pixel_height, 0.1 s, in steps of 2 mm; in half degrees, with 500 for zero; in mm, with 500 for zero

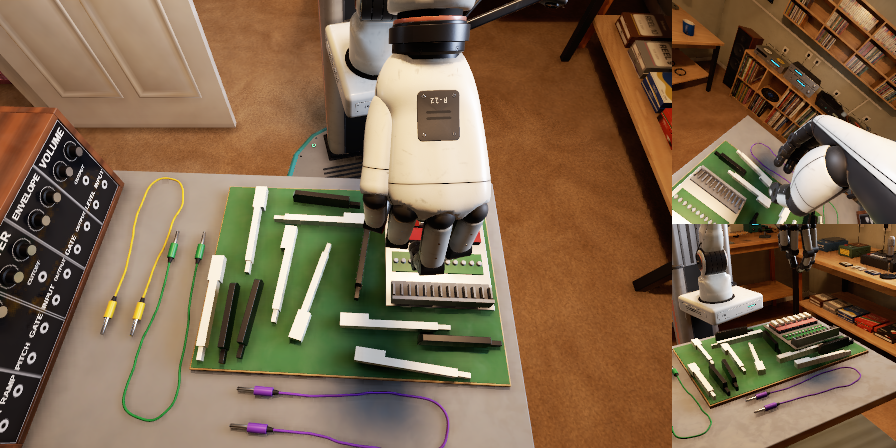R 94 397 209, 0 100 -1, 2 -1 -100, 26, tips 22 41 177, 34 88 178, 9 89 178, -14 57 94, -30 55 85. Camera 1545, -2 88 48, 100 3 0

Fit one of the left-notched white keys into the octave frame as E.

R416251560499502501494t500502500i500498500m500498500r500501500l500500499
